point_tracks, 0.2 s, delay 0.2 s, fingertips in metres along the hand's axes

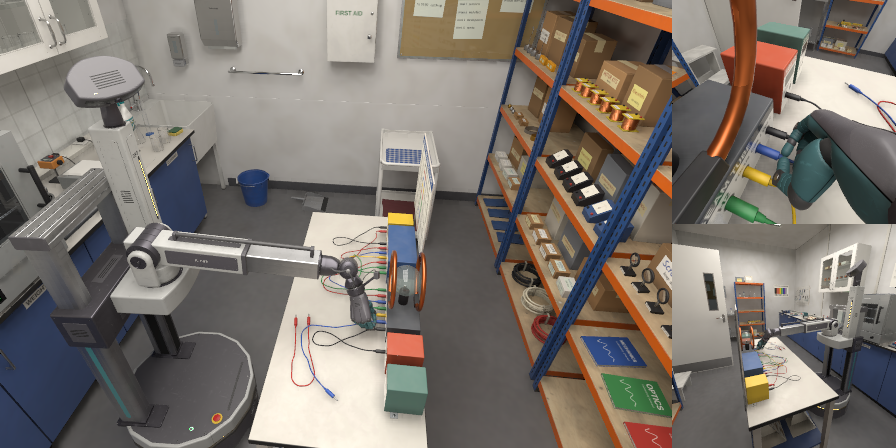R 142 358 1412, 49 62 61, -11 74 -66, 0, tips 17 38 104, 20 53 102, 6 36 86, -9 32 78, -18 32 70. Base. Camera 1152, 1 -81 -59
0: (359.3, 305.6, 1.338)
1: (374.4, 319.4, 1.418)
2: (374.1, 324.5, 1.405)
3 thumb: (0.017, 0.038, 0.104)
4 index: (0.020, 0.053, 0.102)
5 middle: (0.006, 0.036, 0.086)
6 ring: (-0.009, 0.032, 0.078)
7 little: (-0.018, 0.032, 0.070)
base: (0.000, 0.000, 0.000)

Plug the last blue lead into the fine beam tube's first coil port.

0: (362.1, 306.0, 1.339)
1: (377.0, 319.8, 1.419)
2: (376.8, 324.8, 1.406)
3 thumb: (0.018, 0.045, 0.100)
4 index: (0.021, 0.047, 0.098)
5 middle: (0.007, 0.034, 0.079)
6 ring: (-0.009, 0.030, 0.072)
7 little: (-0.017, 0.032, 0.065)
